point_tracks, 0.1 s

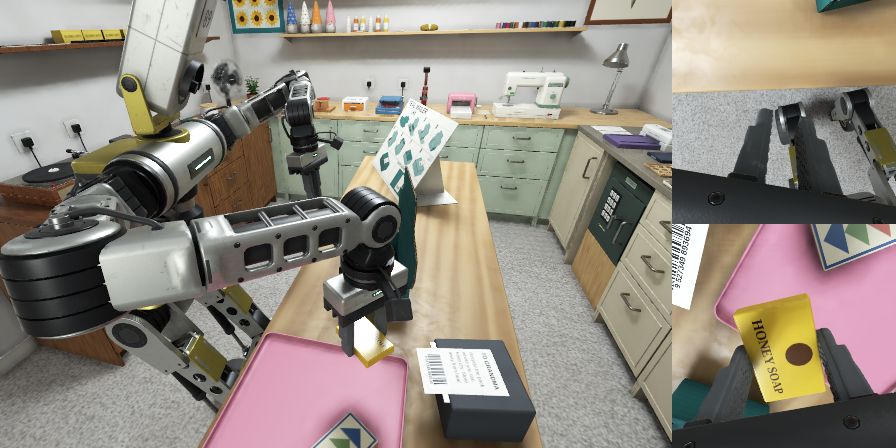R 43 171 505, 2 86 51, -83 30 -47, 51. L -57 -78 881, 14 89 44, -50 45 -74, 20. Base. Camera 514, -2 -86 -51
0: (365.7, 273.8, 0.444)
1: (381.6, 325.4, 0.522)
2: (344.3, 346.9, 0.489)
10: (305.2, 148.7, 0.828)
11: (309.1, 196.3, 0.866)
12: (317.4, 190.5, 0.895)
base: (0.000, 0.000, 0.000)

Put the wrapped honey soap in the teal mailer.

0: (365.1, 267.0, 0.456)
1: (377.4, 317.0, 0.536)
2: (347.8, 340.7, 0.497)
10: (305.0, 148.6, 0.828)
11: (309.0, 196.2, 0.866)
12: (317.3, 190.4, 0.896)
